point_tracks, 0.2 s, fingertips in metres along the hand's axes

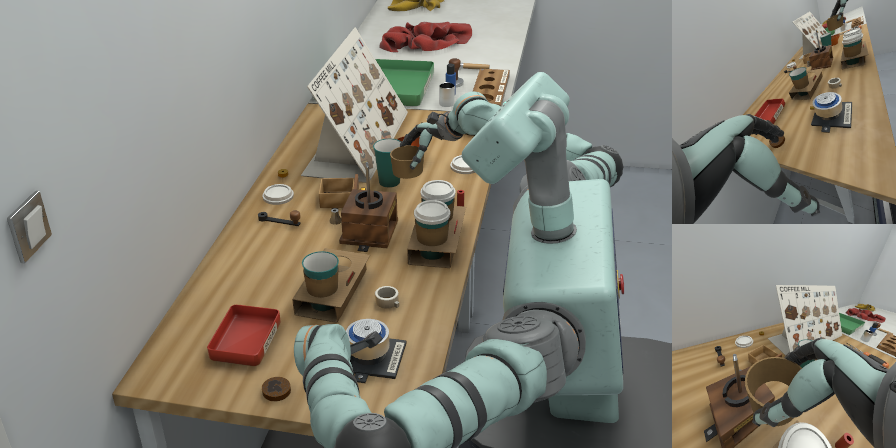R 166 -154 2048, -54 78 32, -24 -51 82, 67, tips 13 0 105, 17 78 106, 4 81 106. L 0 256 1501, 35 68 65, 53 43 -73, 81, tips 12 11 103, 18 -89 104, 3 -90 105. Base. Camera 1182, -6 -84 -54
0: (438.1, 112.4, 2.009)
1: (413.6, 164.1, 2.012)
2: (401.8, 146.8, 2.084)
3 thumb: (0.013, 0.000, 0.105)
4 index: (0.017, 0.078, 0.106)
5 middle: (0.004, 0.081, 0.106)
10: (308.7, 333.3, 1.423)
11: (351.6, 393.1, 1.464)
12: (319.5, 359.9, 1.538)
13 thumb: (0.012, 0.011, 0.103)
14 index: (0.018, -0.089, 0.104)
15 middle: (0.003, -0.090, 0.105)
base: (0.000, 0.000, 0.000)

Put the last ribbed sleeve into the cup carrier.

0: (428.8, 121.2, 1.973)
1: (403.5, 172.5, 1.979)
2: (392.9, 157.9, 2.039)
3 thumb: (0.014, 0.007, 0.106)
4 index: (0.017, 0.072, 0.107)
10: (308.5, 333.2, 1.424)
11: (351.4, 393.0, 1.465)
12: (319.4, 359.8, 1.538)
13 thumb: (0.013, 0.011, 0.103)
14 index: (0.017, -0.090, 0.104)
